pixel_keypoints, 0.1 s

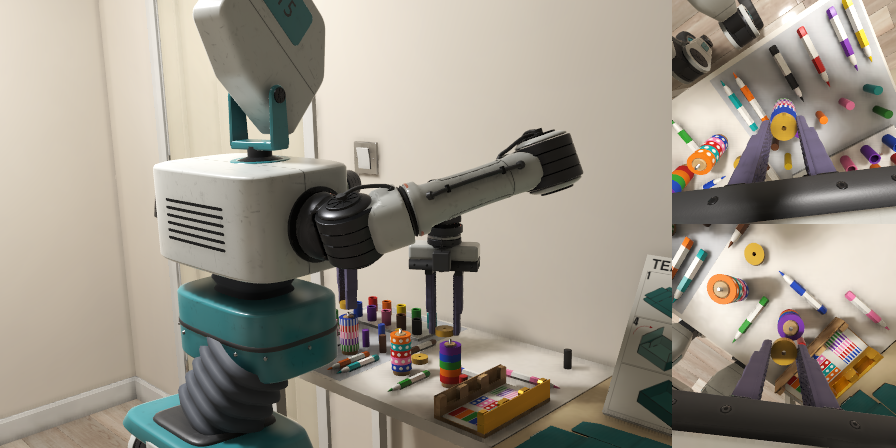R 209 199 1443, 3 98 20, 96 2 -28, 35. L 26 170 1659, 4 98 20, -33 -17 93, 35. Base. Camera 618, -4 -98 -20

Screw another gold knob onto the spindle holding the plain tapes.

R612563514601651513623652515 L509534500508609497514617503 B500500500
